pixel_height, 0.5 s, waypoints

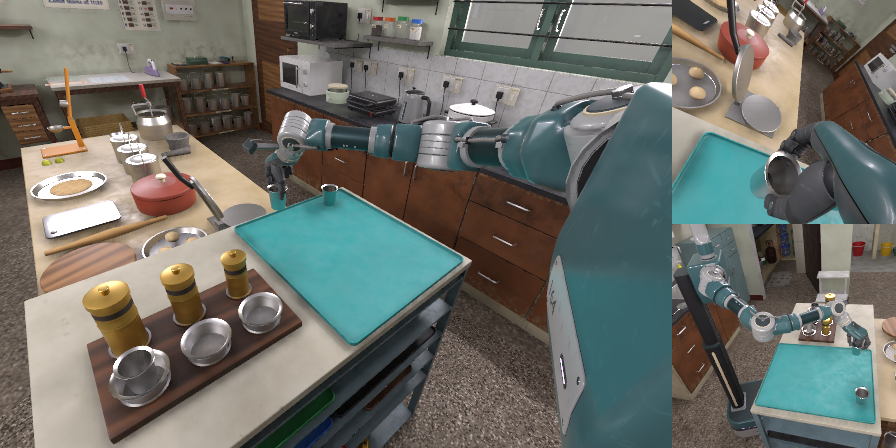R -145 423 787, -1 100 0, -48 0 88, 41, tips 15 18 124, 24 74 125, 7 74 125, -10 41 58, -21 40 52. Base. Camera 559, 3 56 83, 100 -5 0

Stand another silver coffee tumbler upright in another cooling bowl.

R278205158499476500485t501511498i499495499m500493498r499502498l500502498 B500500500
